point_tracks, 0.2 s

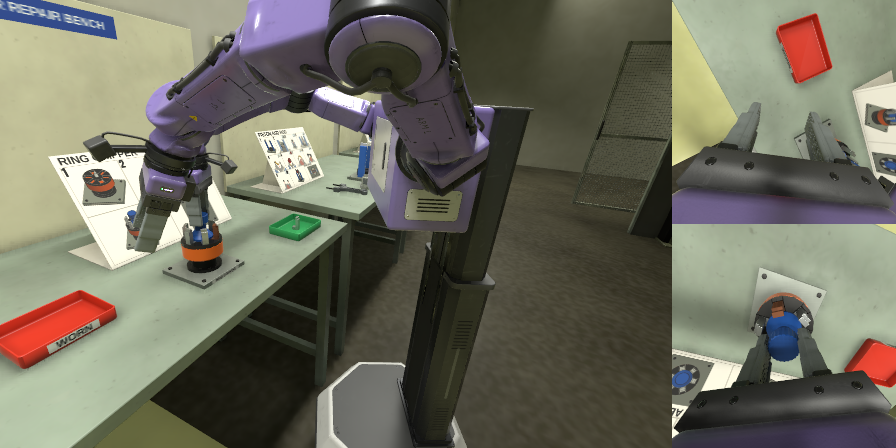R -332 -16 757, -5 93 38, 5 38 -92, 37. L -318 14 519, -46 83 31, -49 -53 69, 60. Base. Camera 432, 6 -92 -38
0: (192.7, 167.5, 0.712)
1: (202.4, 212.4, 0.783)
2: (194.2, 220.8, 0.730)
10: (165.0, 167.6, 0.481)
11: (142.6, 218.8, 0.547)
12: (145.8, 245.3, 0.492)
base: (0.000, 0.000, 0.000)

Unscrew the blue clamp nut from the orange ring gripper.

0: (192.5, 167.1, 0.712)
1: (203.3, 211.1, 0.790)
2: (192.7, 221.5, 0.724)
10: (165.0, 167.5, 0.482)
11: (142.6, 218.7, 0.547)
12: (145.8, 245.2, 0.492)
